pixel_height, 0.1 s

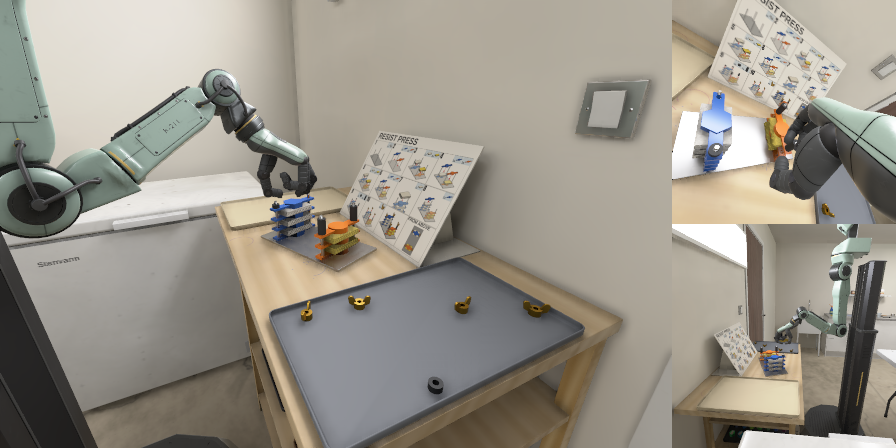R -114 219 715, 0 100 1, 98 0 18, 14, tips 22 33 129, 23 79 131, 8 52 90, -13 48 80. Base. Camera 373, -1 37 93, 100 2 0

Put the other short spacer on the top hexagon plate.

R297203154499500499501t500500500i500500500m500500500r500500500 B500500500
